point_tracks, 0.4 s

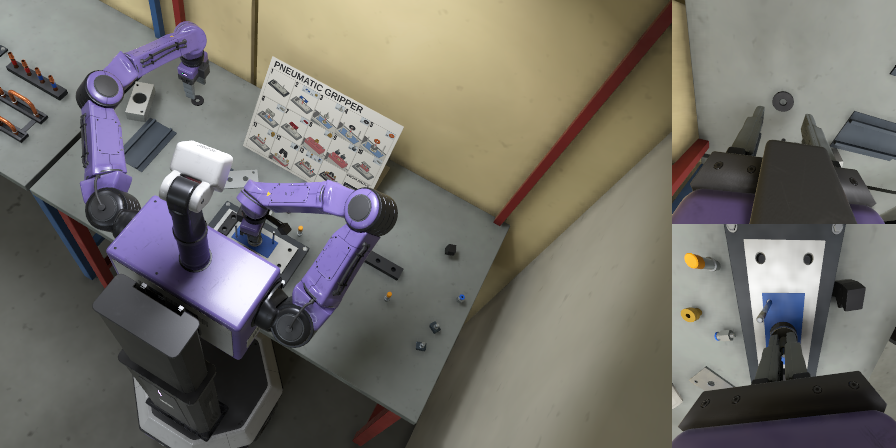R -223 29 1631, -14 45 88, -31 83 -47, 10. L -430 -419 1821, -13 45 88, -39 80 -46, 55. Base. Camera 1547, 13 -45 -88
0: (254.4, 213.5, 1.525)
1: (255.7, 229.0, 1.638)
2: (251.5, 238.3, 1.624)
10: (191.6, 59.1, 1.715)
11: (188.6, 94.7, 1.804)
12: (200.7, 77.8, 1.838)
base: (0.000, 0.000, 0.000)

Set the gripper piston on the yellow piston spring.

0: (254.4, 213.4, 1.525)
1: (256.3, 227.4, 1.641)
2: (250.8, 239.7, 1.622)
10: (192.2, 62.8, 1.730)
11: (189.2, 97.9, 1.819)
12: (201.3, 81.1, 1.853)
